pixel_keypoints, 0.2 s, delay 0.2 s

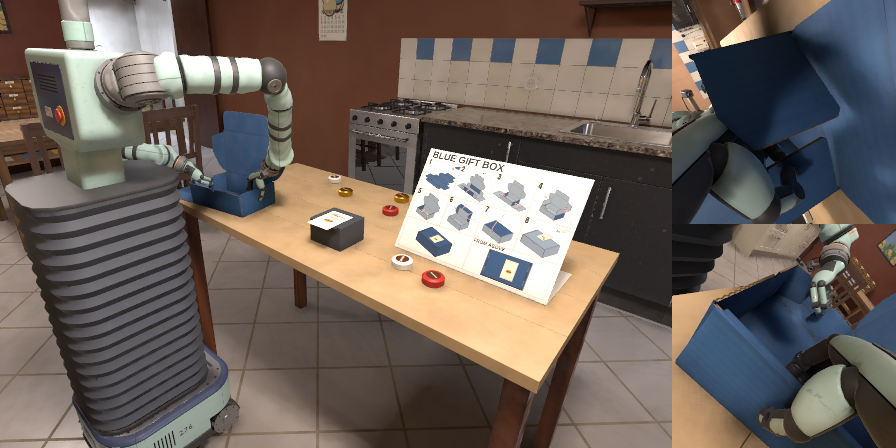R -276 -93 1421, -6 90 44, -83 -29 48, 16, tips 13 24 104, 18 53 105, 4 53 104. L -470 -159 1568, 65 25 72, -61 -39 69, 0, tips 16 -34 89, 16 -46 91, 5 -38 53. Base. Camera 545, 1 -91 -41

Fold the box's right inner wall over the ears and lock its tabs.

R427413486424461500419456493t502521493i500486495m500493499 L349421500376436500378438500t499486489i502510494m500500500 B500500500
